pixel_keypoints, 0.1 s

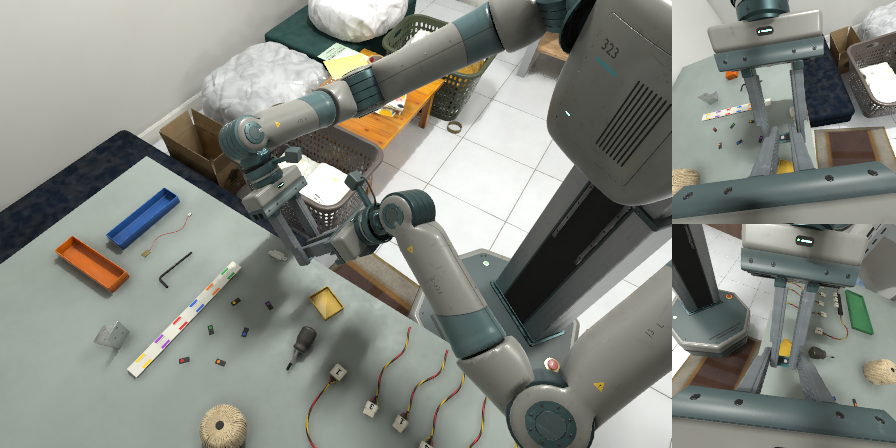R -52 55 857, 46 83 32, -52 55 -66, 47. L -53 49 854, -64 26 72, 52 -55 66, 19. Camera 846, 1 -58 -81

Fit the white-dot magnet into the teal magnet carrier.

R444465500482527496467551504 L512514500479524504467545496
